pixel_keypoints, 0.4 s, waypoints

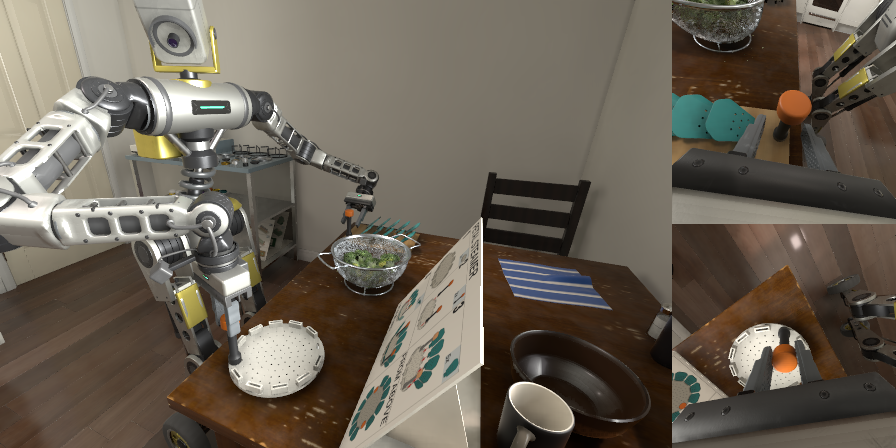R -195 178 560, -1 93 37, -73 -26 63, 30. L 56 -8 1170, -40 82 -41, -87 -19 46, 50. Base. Camera 484, 1 -93 -37

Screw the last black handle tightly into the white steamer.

R383559500395650518388642484 L523464494 B500500500
